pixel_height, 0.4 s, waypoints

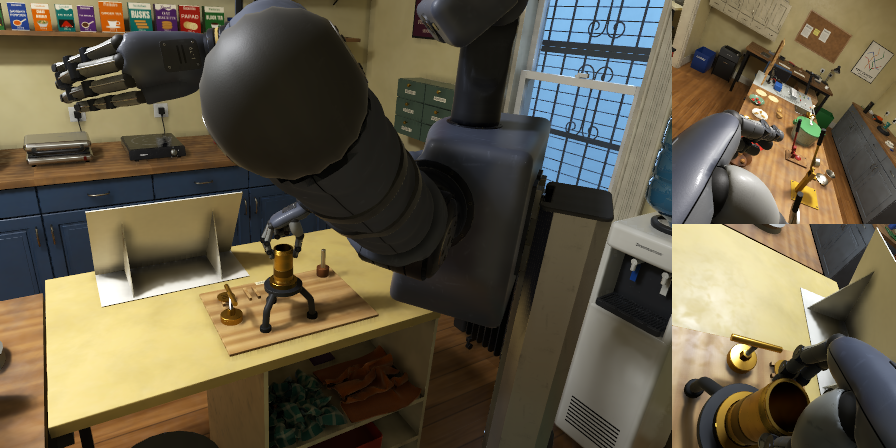R -108 563 1116, 0 100 0, -100 0 -1, 41, tips 14 19 124, 24 75 125, 6 75 125, -10 43 56, -22 42 51. L -270 79 622, -76 37 53, 60 9 79, 96, tips 15 12 123, 21 -106 124, 4 -106 125, -13 -107 122, -28 -104 102. Base. Camera 760, 2 39 92, 100 -4 0

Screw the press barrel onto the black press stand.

R282251198501595500485t503529492i498486498m500485495r500500500l500500500 L111073681 B500500500
